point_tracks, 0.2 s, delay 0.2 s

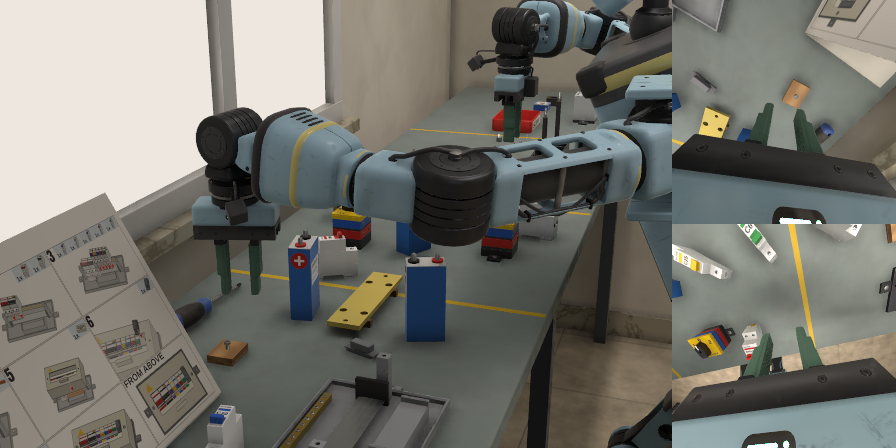R 347 -178 1791, 3 94 33, 42 -31 85, 33. L -131 83 1255, 3 94 33, -99 -1 10, 30. Base. Camera 1470, -2 -94 -34
0: (513.1, 71.7, 1.752)
1: (507.3, 135.6, 1.768)
2: (514.2, 129.6, 1.814)
10: (234.8, 200.6, 1.216)
11: (222.3, 282.9, 1.258)
12: (258.0, 283.5, 1.253)
base: (0.000, 0.000, 0.000)

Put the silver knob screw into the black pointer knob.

0: (517.3, 51.7, 1.837)
1: (511.3, 112.7, 1.855)
2: (518.3, 107.4, 1.900)
10: (222.7, 242.2, 1.238)
11: (210.0, 321.8, 1.280)
12: (245.0, 322.8, 1.275)
